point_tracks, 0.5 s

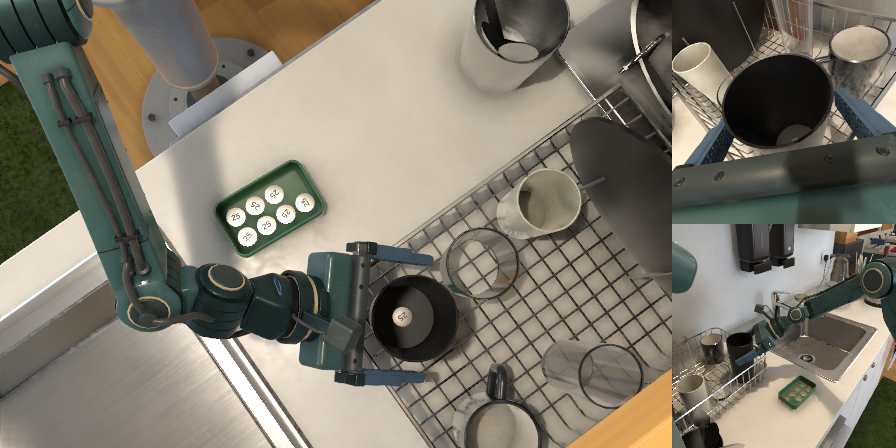R 82 98 788, 87 13 48, -9 99 -11, 110. Camera 1826, 0 -11 -99
0: (312.4, 308.0, 0.730)
1: (418.4, 254.6, 0.795)
2: (408.9, 379.8, 0.781)

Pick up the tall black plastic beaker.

0: (314.7, 307.9, 0.732)
1: (419.0, 273.8, 0.795)
2: (412.3, 360.3, 0.785)
